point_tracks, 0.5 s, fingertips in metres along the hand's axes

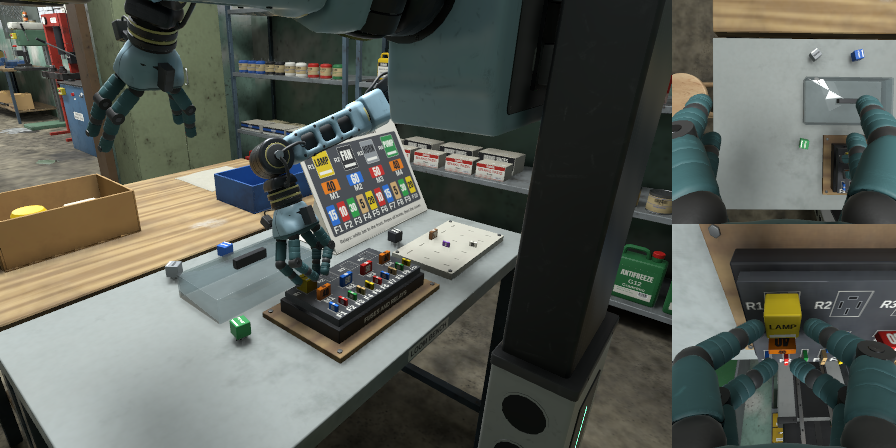R -43 91 814, 33 94 12, 65 -32 69, 30, tips 18 -23 130, 19 24 131, -19 13 128, -19 -13 128. L -285 -142 661, -34 71 62, 67 -29 69, 112, tips 19 66 131, 19 -66 131, -19 -66 131, -19 66 131. Base. Camera 491, 0 -92 -38
0: (289.7, 210.9, 0.799)
1: (302.1, 277.8, 0.797)
2: (321.0, 267.0, 0.832)
3 thumb: (0.018, -0.023, 0.130)
4 index: (0.019, 0.024, 0.131)
5 middle: (-0.019, 0.013, 0.128)
6 ring: (-0.019, -0.013, 0.128)
10: (150.2, 51.9, 0.586)
11: (183.8, 122.3, 0.706)
12: (98.3, 134.7, 0.615)
13 thumb: (0.019, 0.066, 0.131)
14 index: (0.019, -0.066, 0.131)
15 middle: (-0.019, -0.066, 0.131)
16 ring: (-0.019, 0.066, 0.131)
base: (0.000, 0.000, 0.000)

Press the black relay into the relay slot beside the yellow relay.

0: (312.3, 180.3, 0.839)
1: (329.4, 243.1, 0.839)
2: (342.7, 231.5, 0.886)
3 thumb: (0.018, -0.027, 0.131)
4 index: (0.019, 0.027, 0.131)
5 middle: (-0.019, 0.026, 0.131)
6 ring: (-0.019, -0.026, 0.131)
10: (150.0, 52.2, 0.586)
11: (183.6, 122.5, 0.706)
12: (98.1, 134.9, 0.616)
